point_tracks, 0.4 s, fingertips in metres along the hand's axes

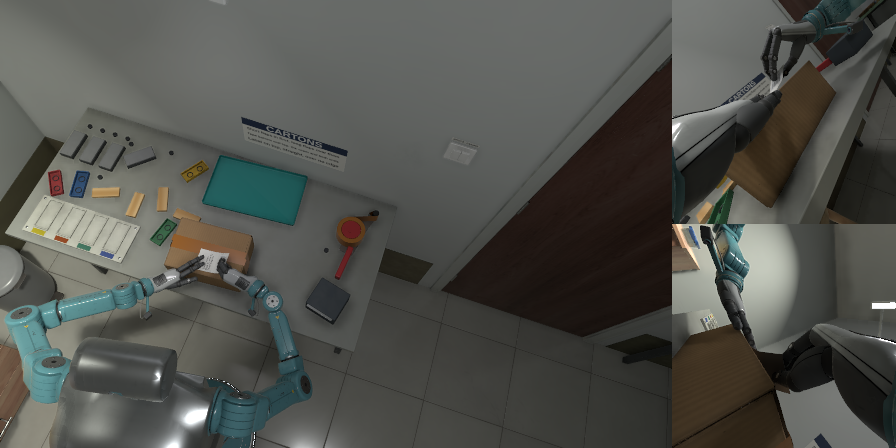R -384 137 1690, -55 -50 67, -59 -34 -73, 0, tips 15 41 124, 21 54 125, 4 51 124. L -532 197 1756, 33 10 94, -75 64 19, 35, tips 56 -104 74, 27 -149 89, 4 -159 94. Base. Camera 1758, 8 -40 -91
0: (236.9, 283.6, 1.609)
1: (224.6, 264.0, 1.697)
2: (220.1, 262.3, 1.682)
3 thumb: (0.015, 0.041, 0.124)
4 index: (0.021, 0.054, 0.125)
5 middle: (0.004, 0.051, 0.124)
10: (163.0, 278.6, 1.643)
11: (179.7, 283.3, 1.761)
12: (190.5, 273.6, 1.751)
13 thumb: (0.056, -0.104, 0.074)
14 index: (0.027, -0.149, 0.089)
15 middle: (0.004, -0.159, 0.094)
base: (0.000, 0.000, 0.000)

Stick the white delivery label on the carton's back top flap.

0: (237.1, 283.5, 1.610)
1: (224.7, 263.9, 1.698)
2: (220.3, 262.3, 1.683)
3 thumb: (0.015, 0.040, 0.124)
4 index: (0.022, 0.055, 0.125)
5 middle: (0.004, 0.052, 0.124)
10: (164.2, 278.5, 1.649)
11: (181.2, 282.6, 1.765)
12: (189.1, 275.8, 1.759)
14 index: (0.027, -0.139, 0.102)
15 middle: (0.004, -0.149, 0.107)
